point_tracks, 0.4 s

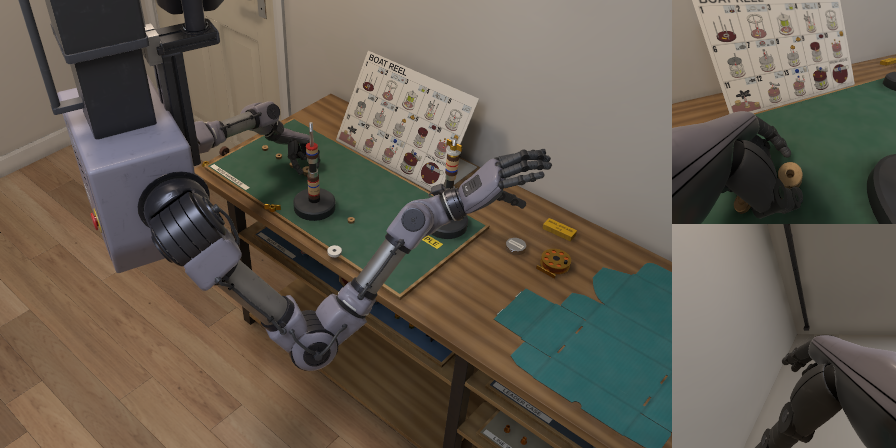R 374 -84 1419, 98 8 17, 17 -74 -65, 96, tips 15 -12 123, 26 105 124, 5 106 125, -16 106 122, -40 102 103. L -86 -172 2228, 30 92 26, -76 40 -51, 25, tips 15 -19 124, 23 -74 126, 5 -44 74, -11 -40 66, -27 -38 60. Base. Camera 1369, -1 -75 -66
0: (470.2, 174.1, 1.398)
1: (519.5, 202.4, 1.457)
2: (540.2, 155.4, 1.381)
3: (0.015, -0.012, 0.123)
4: (0.026, 0.105, 0.124)
5: (0.005, 0.106, 0.125)
6: (-0.016, 0.106, 0.122)
7: (-0.040, 0.102, 0.103)
10: (294.1, 128.2, 2.196)
11: (300.6, 168.7, 2.216)
12: (312.3, 163.4, 2.240)
13: (0.015, -0.019, 0.124)
14: (0.023, -0.074, 0.126)
15: (0.005, -0.044, 0.074)
16: (-0.011, -0.040, 0.066)
17: (-0.027, -0.038, 0.060)
base: (0.000, 0.000, 0.000)

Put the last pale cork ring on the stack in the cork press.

10: (293.9, 128.8, 2.199)
11: (300.6, 169.1, 2.219)
12: (312.0, 163.9, 2.242)
13: (0.015, -0.020, 0.124)
14: (0.023, -0.073, 0.126)
15: (0.005, -0.044, 0.075)
16: (-0.011, -0.040, 0.067)
